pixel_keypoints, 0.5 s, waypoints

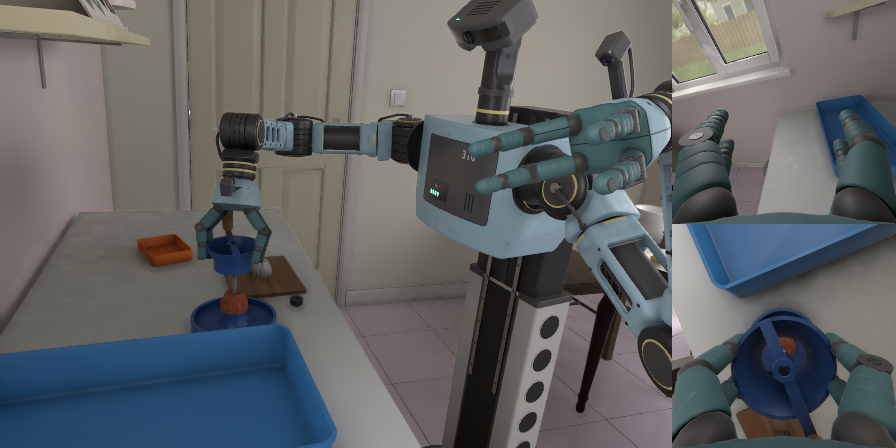R -185 54 881, -8 100 -2, -100 -8 3, 77, tips 19 -45 131, 19 48 131, -19 45 131, -19 -45 131. L 172 -52 423, -89 29 -36, -39 -6 92, 112, tips 19 66 131, 19 -66 131, -19 -66 131, -19 66 131. Base. Camera 495, 7 -95 -31

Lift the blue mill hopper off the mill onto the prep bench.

R365410551373508543336498565t499522498i501463495m501468496r501532497 L792361501647413500766399501 B500500500
